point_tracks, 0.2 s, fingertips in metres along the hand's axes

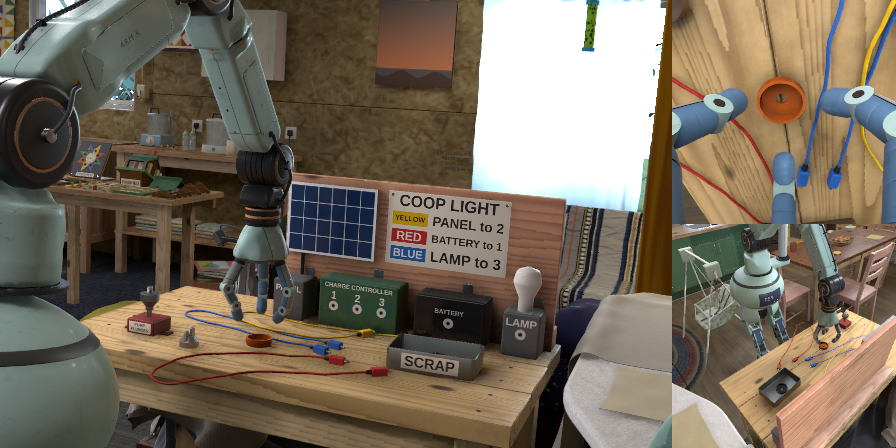R -130 148 1467, -5 99 15, 87 -3 49, 58, tips 0 -37 147, 32 19 146, -32 18 146. Base. Camera 431, 6 -99 -15
0: (261.0, 240.4, 1.449)
1: (236.9, 311.9, 1.448)
2: (279.1, 308.3, 1.486)
3 thumb: (0.000, -0.037, 0.147)
4 index: (0.032, 0.019, 0.146)
5 middle: (-0.032, 0.018, 0.146)
base: (0.000, 0.000, 0.000)

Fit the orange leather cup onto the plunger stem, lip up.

0: (261.5, 253.2, 1.449)
1: (238.3, 325.3, 1.445)
2: (278.7, 320.3, 1.489)
